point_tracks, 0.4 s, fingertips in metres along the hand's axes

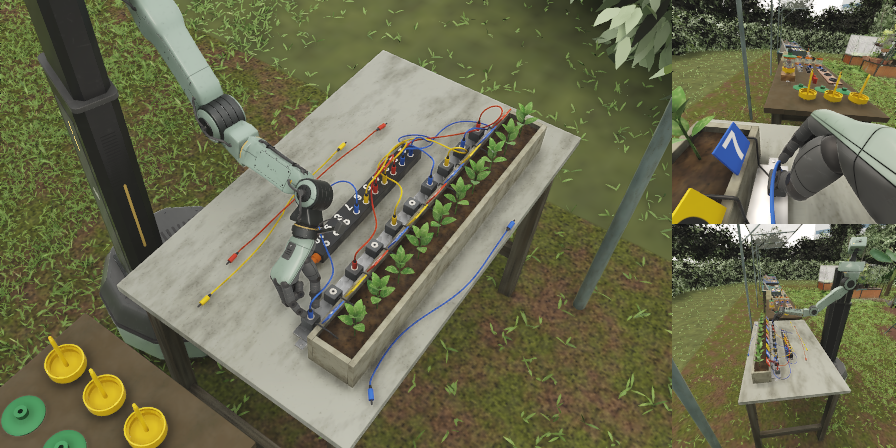R -65 192 1639, 31 85 43, -78 48 -40, 6, tips 19 38 149, 21 74 150, 8 52 88, -13 49 79. Base. Camera 2270, 0 -63 -77
0: (289.6, 262.7, 1.588)
1: (311.3, 302.4, 1.644)
2: (302.4, 308.2, 1.634)
3 thumb: (0.019, 0.038, 0.149)
4 index: (0.021, 0.074, 0.150)
5 middle: (0.008, 0.052, 0.088)
6 ring: (-0.013, 0.049, 0.079)
base: (0.000, 0.000, 0.000)

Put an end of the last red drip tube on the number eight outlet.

0: (284.7, 235.3, 1.587)
1: (306.6, 275.0, 1.647)
2: (297.4, 281.3, 1.636)
3 thumb: (0.020, 0.037, 0.148)
4 index: (0.021, 0.075, 0.150)
5 middle: (0.008, 0.052, 0.089)
6 ring: (-0.013, 0.049, 0.080)
